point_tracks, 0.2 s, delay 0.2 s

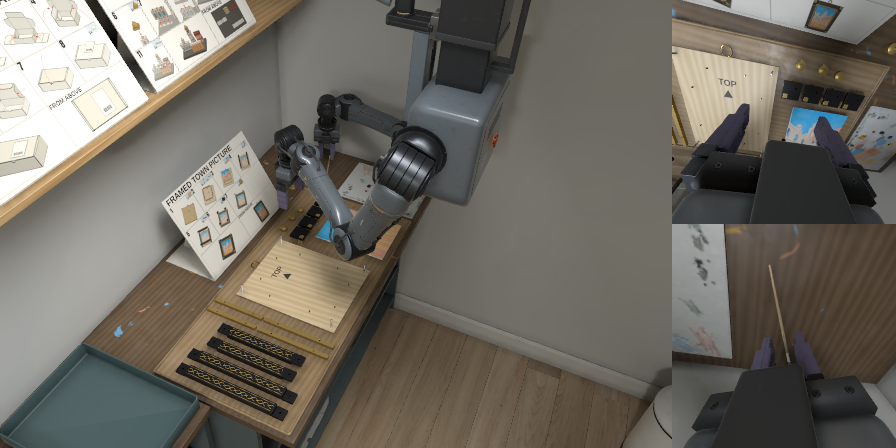R -34 -262 2210, -2 74 67, -100 -7 5, 31. L -139 -90 1819, -2 74 68, 43 -61 67, 94. Base. Camera 1370, 2 -74 -68
0: (326.1, 126.9, 2.129)
1: (332.6, 154.2, 2.209)
2: (319.3, 153.4, 2.211)
10: (289.0, 163.1, 1.738)
11: (298.9, 183.9, 1.858)
12: (281.4, 204.9, 1.781)
base: (0.000, 0.000, 0.000)

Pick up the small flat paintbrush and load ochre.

0: (326.9, 130.3, 2.148)
1: (333.2, 157.4, 2.228)
2: (320.1, 156.4, 2.231)
10: (289.0, 163.1, 1.738)
11: (298.9, 183.9, 1.858)
12: (281.4, 204.8, 1.781)
